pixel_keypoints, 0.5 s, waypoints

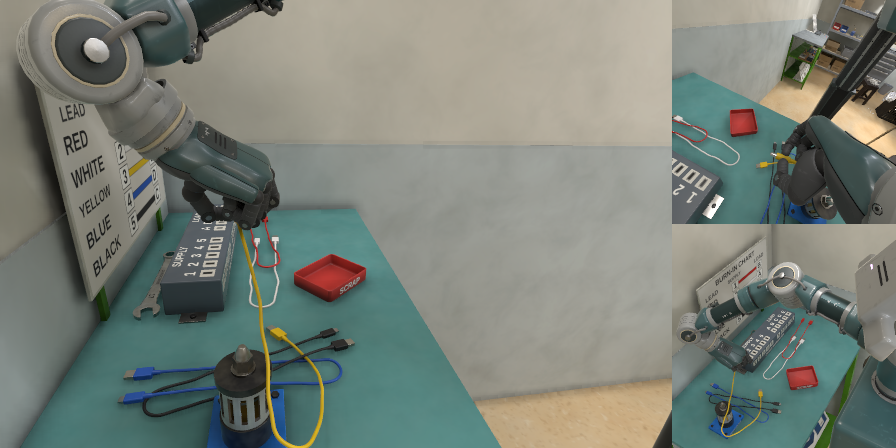R -115 -1 451, -11 73 68, 97 -6 23, 0, tips 18 36 106, 19 54 107, 7 45 63, -10 43 55, -22 42 51. Base. Camera 1194, 4 -92 -39

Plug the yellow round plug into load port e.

R396363501392497499413496502t500506497i501494497m500500500r500500500l500500500 B500500500
